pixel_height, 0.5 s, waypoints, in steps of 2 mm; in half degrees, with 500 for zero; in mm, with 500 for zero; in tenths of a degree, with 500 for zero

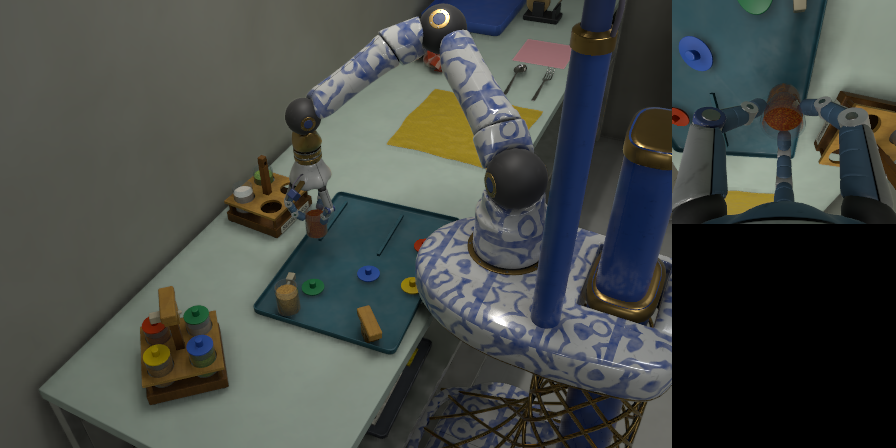R -116 997 1256, 1 100 -1, -64 1 77, 43, tips 0 -30 145, 25 14 145, -25 15 145. Base. Camera 1927, -4 63 77, 100 7 0

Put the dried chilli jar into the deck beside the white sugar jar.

R266180479500503499485t500522491i473485485m527483485
